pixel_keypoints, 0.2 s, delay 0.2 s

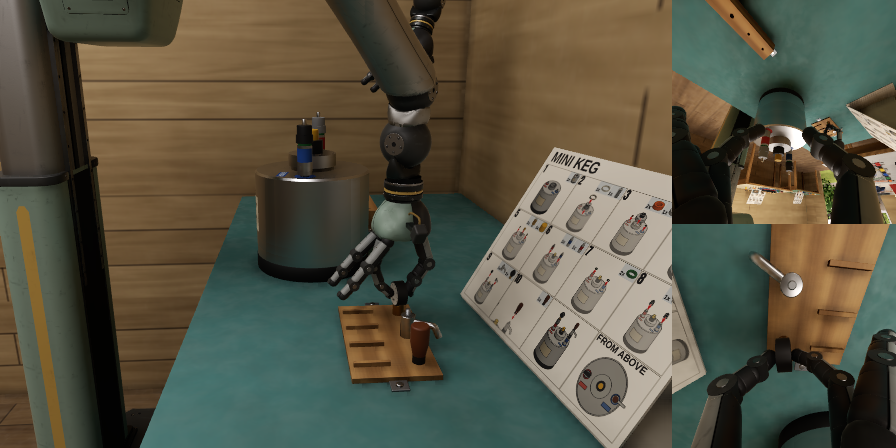R 101 101 856, -1 96 28, -97 6 -24, 15, tips 0 -17 145, 23 99 132, 0 15 147, -23 103 129. L 157 -318 1259, -29 95 -8, 76 18 -62, 42, tips 0 31 145, 23 -102 129, 0 -29 147, -23 -101 131. Base. Camera 388, 0 -96 -28

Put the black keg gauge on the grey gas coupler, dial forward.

R565485500567592498555593502t500522489i500497502m500468482r500494505 L579229500577299498553298502t500501500i500500500r500498498 B500500500
